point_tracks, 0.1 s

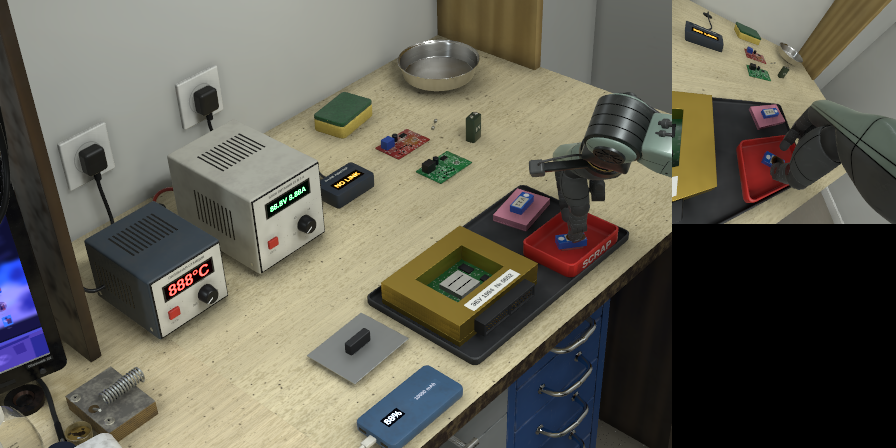R 339 -5 1604, 7 80 59, -4 -59 80, 13, tips 20 33 149, 20 79 150, 8 51 85, -13 49 77. Camera 1027, -7 -80 -59
0: (575.7, 149.6, 1.533)
1: (573.4, 226.7, 1.591)
2: (568.7, 213.1, 1.618)
3: (0.020, 0.033, 0.149)
4: (0.020, 0.079, 0.150)
5: (0.008, 0.051, 0.085)
6: (-0.013, 0.049, 0.077)

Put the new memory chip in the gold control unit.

0: (575.6, 149.2, 1.533)
1: (573.3, 226.5, 1.591)
2: (568.5, 212.6, 1.618)
3: (0.020, 0.032, 0.149)
4: (0.020, 0.080, 0.150)
5: (0.008, 0.053, 0.088)
6: (-0.013, 0.049, 0.079)
